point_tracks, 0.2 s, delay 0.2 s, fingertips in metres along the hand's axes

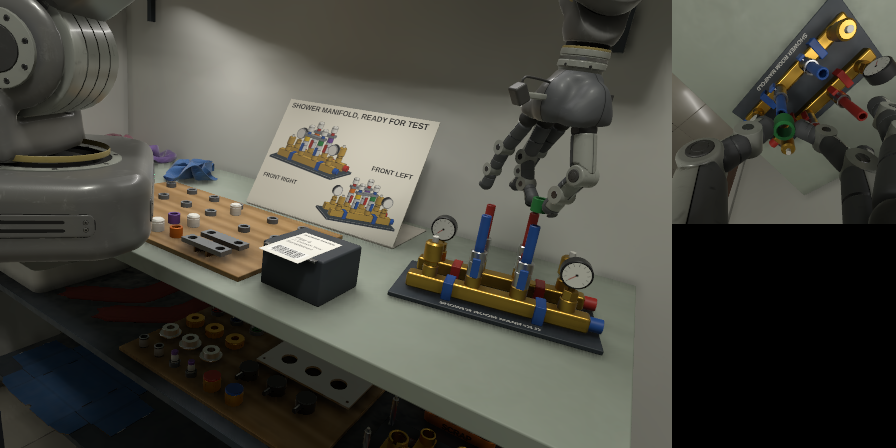R 302 -40 675, -13 93 34, -29 -36 89, 18, tips 0 -22 175, 30 94 177, 0 20 177, -30 96 176. Camera 330, 12 -95 -30
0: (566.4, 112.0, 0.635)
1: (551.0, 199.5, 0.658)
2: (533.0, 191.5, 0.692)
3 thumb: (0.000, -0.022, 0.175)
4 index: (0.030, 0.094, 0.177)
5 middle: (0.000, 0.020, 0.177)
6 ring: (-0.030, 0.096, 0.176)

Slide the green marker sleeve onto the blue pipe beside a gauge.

0: (566.1, 116.5, 0.636)
1: (547.0, 202.1, 0.665)
2: (536.0, 197.0, 0.686)
3 thumb: (0.000, -0.014, 0.173)
5 middle: (0.000, 0.009, 0.173)
